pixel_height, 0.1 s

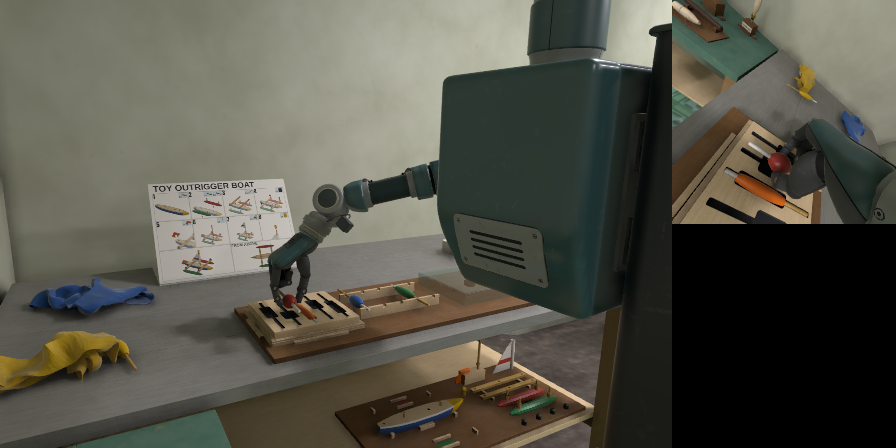R -97 348 935, -1 100 0, -90 0 -44, 13, tips 15 27 124, 15 67 126, 7 44 67, -10 41 59, -21 40 54. Base. Camera 422, 0 20 98, 100 -1 0

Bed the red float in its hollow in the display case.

R288298074500500500487t500506499i501494499m500500500r500500500l500500500 B500500500
